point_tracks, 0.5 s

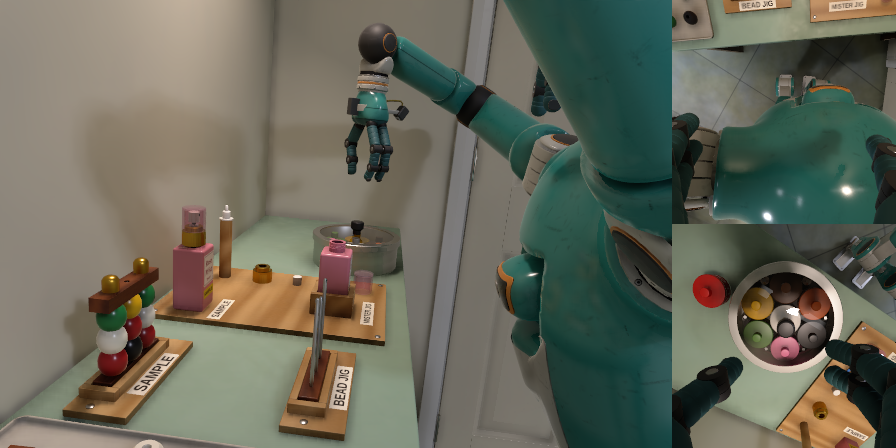R 52 -106 940, -11 97 21, 46 23 -86, 65, tips 0 -42 145, 12 40 146, -12 40 146. L 215 -124 479, -7 97 22, 24 -19 95, 126, tips 0 75 145, 12 -74 147, -12 -74 147. Base. Camera 1154, 8 -97 -22
0: (369.2, 106.0, 0.915)
1: (351.2, 166.1, 0.976)
2: (373.3, 172.0, 0.904)
3: (0.000, -0.042, 0.145)
4: (0.012, 0.040, 0.146)
5: (-0.012, 0.040, 0.146)
10: (572.9, -32.9, 0.453)
11: (539.3, 101.8, 0.549)
12: (567.9, 93.9, 0.410)
13: (0.000, 0.075, 0.145)
14: (0.012, -0.074, 0.147)
15: (-0.012, -0.074, 0.147)
base: (0.000, 0.000, 0.000)

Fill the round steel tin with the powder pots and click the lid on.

0: (369.2, 105.3, 0.915)
1: (351.2, 165.5, 0.976)
2: (373.7, 171.4, 0.903)
5: (-0.012, 0.041, 0.146)
10: (572.9, -32.7, 0.453)
11: (539.4, 101.9, 0.549)
12: (568.0, 94.1, 0.410)
